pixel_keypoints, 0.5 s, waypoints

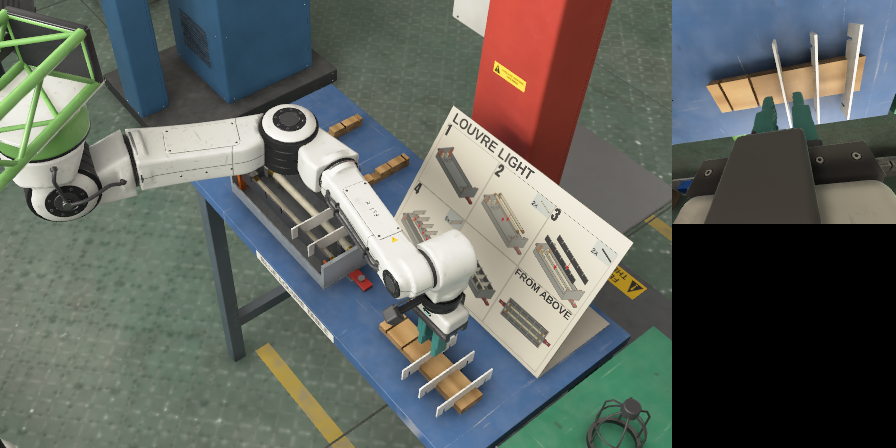R 166 202 1385, -1 67 75, 60 60 -53, 22. Base. Camera 2061, -1 -66 -75

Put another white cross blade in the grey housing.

R598632522584679521601704521 B500500500
